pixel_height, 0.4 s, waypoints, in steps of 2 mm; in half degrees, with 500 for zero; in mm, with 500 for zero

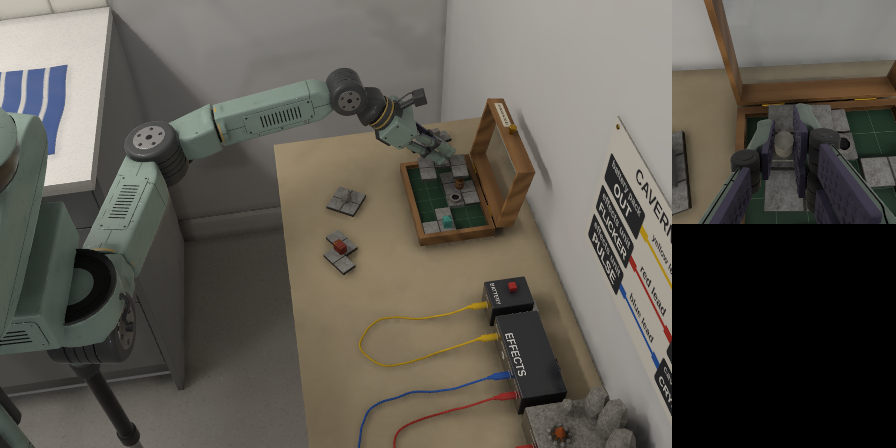R 147 1073 1132, 74 67 4, 5 -1 -100, 14. Camera 1976, -4 75 66, 100 6 0

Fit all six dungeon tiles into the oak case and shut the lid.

R444146440501491500495
